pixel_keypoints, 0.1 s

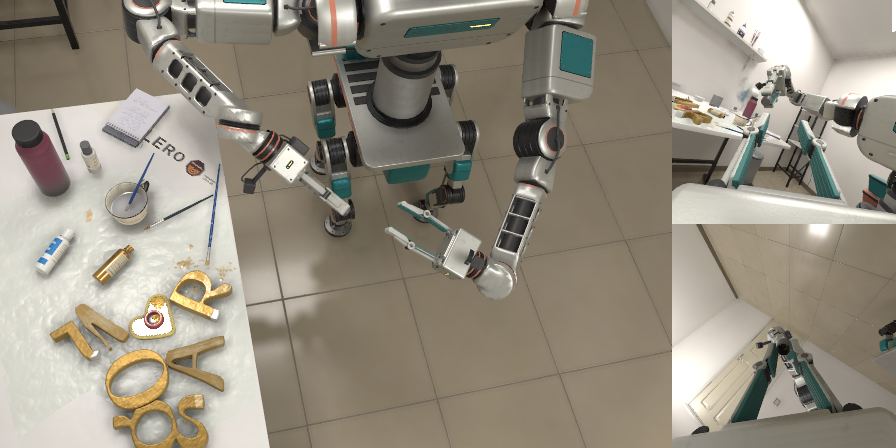R 2 -42 1444, 72 57 41, -31 -26 91, 23. L 139 -8 1493, -84 -50 -21, 46 -86 23, 50. Camera 2194, 8 -46 -88

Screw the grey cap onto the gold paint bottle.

R473424507520469513516468498 L599534510563476496550520500
